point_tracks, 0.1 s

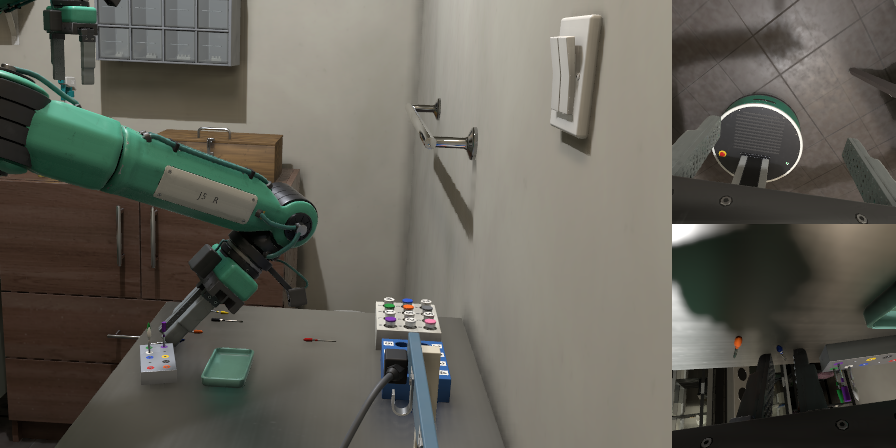R -211 139 995, -69 72 -8, 35 23 -91, 18. L -478 -270 1402, -5 97 23, 68 20 -71, 110. Camera 392, 4 -97 -23
0: (236.0, 262.9, 1.005)
1: (168.7, 325.3, 1.012)
2: (173.4, 335.8, 0.978)
10: (69.8, 6.1, 1.374)
11: (88.1, 77.0, 1.356)
12: (56.9, 72.3, 1.448)

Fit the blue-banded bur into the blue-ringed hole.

0: (235.9, 263.9, 1.005)
1: (168.7, 326.3, 1.012)
2: (173.4, 336.9, 0.978)
10: (69.6, 6.0, 1.374)
11: (88.0, 76.9, 1.356)
12: (56.8, 72.3, 1.448)
